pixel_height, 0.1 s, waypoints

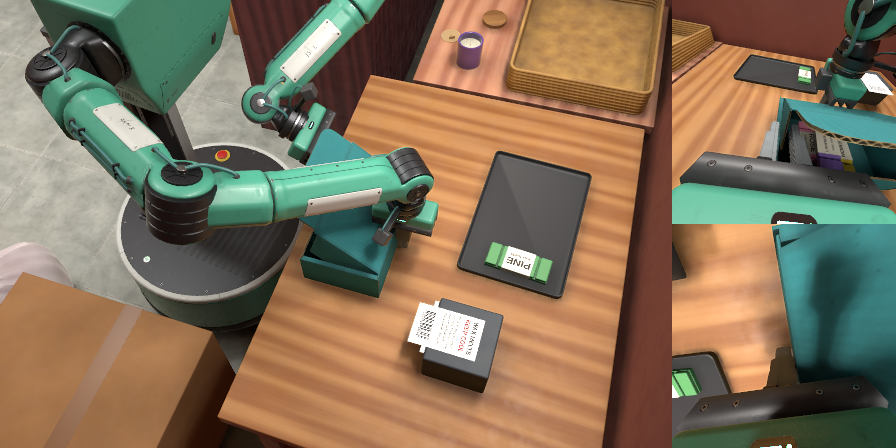R 57 1073 665, -1 100 1, -94 -1 33, 0. L -31 992 806, 83 46 -30, -35 2 -94, 16. Base. Camera 1103, -6 83 55, 100 7 0

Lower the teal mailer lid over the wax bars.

R403239031500500500501 L330147138499500499500 B500500500
